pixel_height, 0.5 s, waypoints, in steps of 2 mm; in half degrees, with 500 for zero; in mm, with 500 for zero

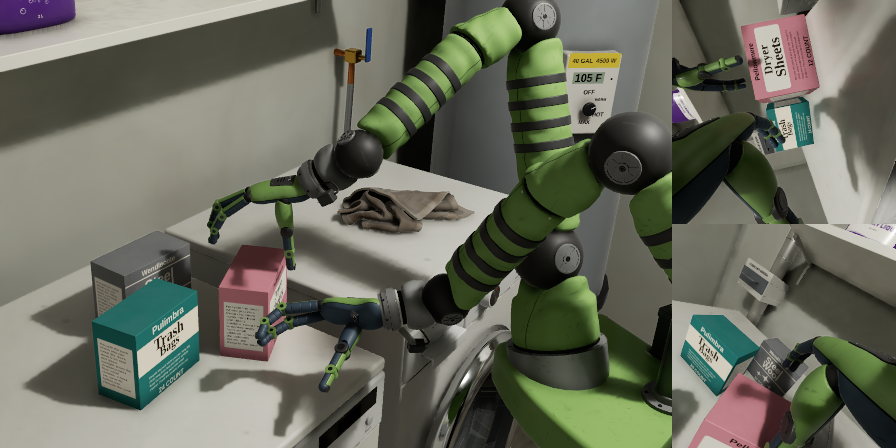R -113 675 1294, -29 96 4, -95 -29 14, 118, tips 15 -28 141, 23 110 144, 6 110 144. L -33 746 1076, -70 35 -62, 70 12 -71, 118, tips 15 27 141, 23 -110 144, 6 -110 144. Camera 1816, 2 43 90, 100 -4 0

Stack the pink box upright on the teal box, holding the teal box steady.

R254282538500501500500t500502501i500498500m500498500 L293359535m500500500
